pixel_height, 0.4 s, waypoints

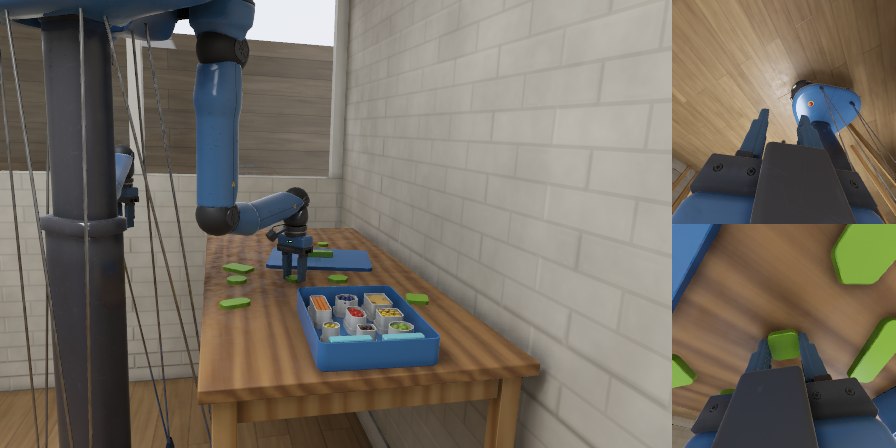R -105 417 1405, 1 100 0, 84 -1 -54, 41. L -697 326 1638, 0 100 0, 90 0 -44, 42. Base. Camera 434, 1 18 98, 100 -4 0

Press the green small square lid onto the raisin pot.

R307258076501493500490 L123222108 B500500500
